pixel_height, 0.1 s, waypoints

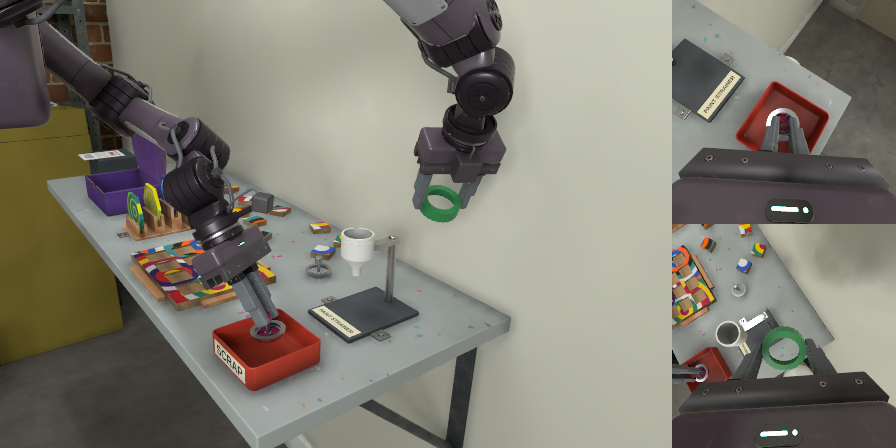R 166 251 771, -9 88 46, 99 2 16, 60. L -91 401 676, 48 85 -22, -41 0 -91, 13. Camera 474, 1 36 93, 100 -3 0

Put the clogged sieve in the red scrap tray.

R440198223500499500494 L263329047500502500496
